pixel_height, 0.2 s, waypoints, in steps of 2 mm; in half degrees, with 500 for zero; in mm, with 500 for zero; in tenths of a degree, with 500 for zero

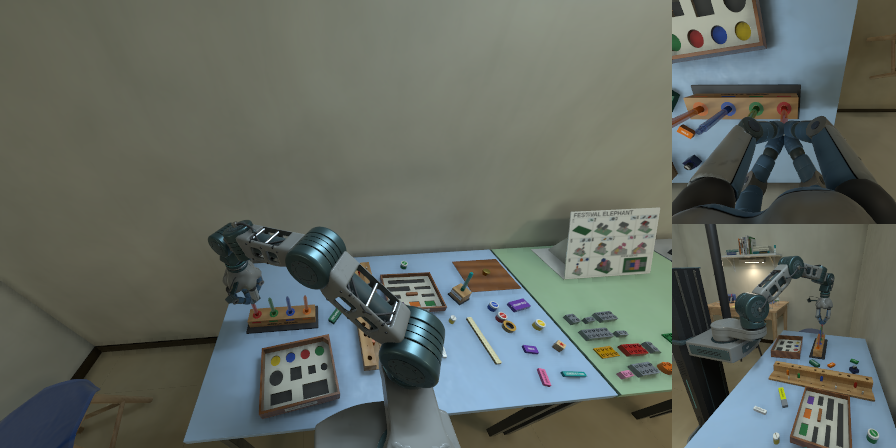R -287 657 444, 0 100 0, -76 0 65, 2, tips 0 -10 158, 11 0 158, 0 10 158, -10 0 158. Base. Camera 1569, 0 61 79, 100 0 0

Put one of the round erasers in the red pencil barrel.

R250297456500500500498t500503498i496500498m499495497r505500498 B500500500
